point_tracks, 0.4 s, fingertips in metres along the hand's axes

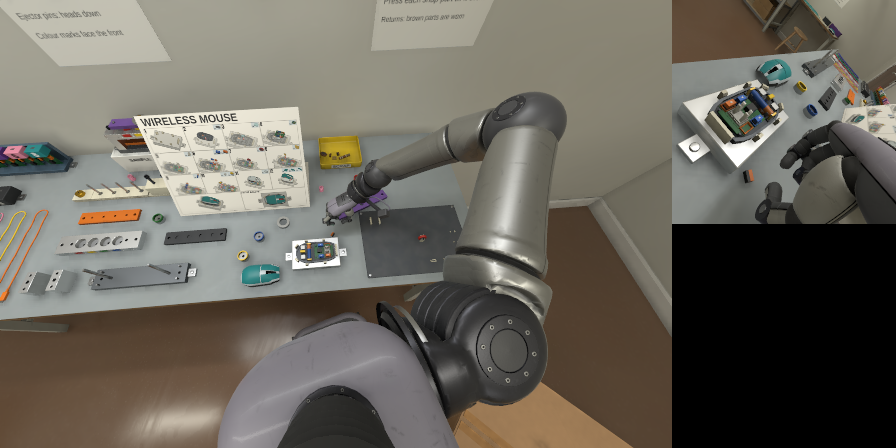R 5 -1 708, -4 54 84, -98 16 -14, 9, tips 15 24 91, 15 55 92, 5 36 62, -8 34 56. Base. Head -20 64. Camera 685, 0 -44 -90
0: (338.7, 197.0, 0.607)
1: (341.5, 221.9, 0.710)
2: (332.0, 223.4, 0.706)
3 thumb: (0.015, 0.024, 0.091)
4 index: (0.015, 0.055, 0.092)
5 middle: (0.005, 0.036, 0.062)
6 ring: (-0.008, 0.034, 0.056)
base: (0.000, 0.000, 0.000)
head: (-0.345, 1.109)

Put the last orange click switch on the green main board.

0: (335.7, 200.1, 0.602)
1: (339.1, 224.1, 0.706)
2: (330.3, 223.6, 0.706)
3 thumb: (0.014, 0.025, 0.090)
4 index: (0.015, 0.052, 0.091)
6 ring: (-0.008, 0.034, 0.055)
